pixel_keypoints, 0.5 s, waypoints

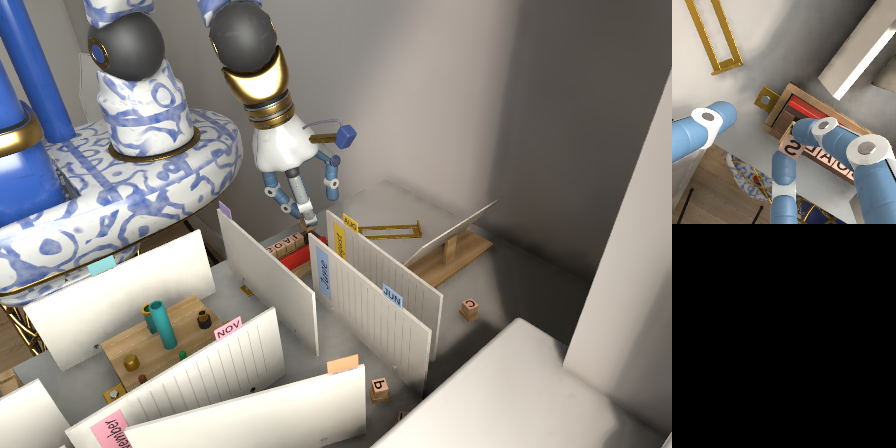R -40 -21 688, 26 76 60, -72 56 -40, 35, tips 0 -45 147, 14 8 148, -13 7 148. Base. Camera 470, -5 -81 -59

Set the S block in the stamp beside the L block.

R446386516482478510462501519t500500500i494499498m506500498 B500500500
